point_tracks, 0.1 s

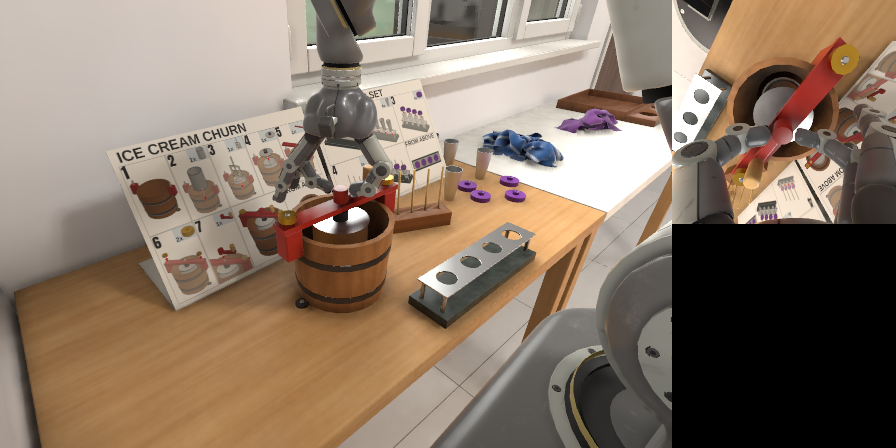R 6 -53 667, -1 88 48, -96 -14 24, 29, tips 0 -29 157, 30 99 174, 0 23 158, -30 99 175. Camera 503, -1 -85 -52
0: (339.7, 121.7, 0.609)
1: (352.6, 193.5, 0.661)
2: (325.2, 190.1, 0.673)
3: (0.000, -0.029, 0.157)
4: (0.030, 0.099, 0.174)
5: (0.000, 0.023, 0.158)
6: (-0.030, 0.099, 0.175)

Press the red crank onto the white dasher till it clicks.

0: (341.1, 102.6, 0.591)
1: (363.3, 178.9, 0.640)
2: (317.5, 173.7, 0.659)
3: (0.000, -0.044, 0.169)
4: (0.030, 0.116, 0.164)
5: (0.000, 0.042, 0.173)
6: (-0.030, 0.116, 0.164)
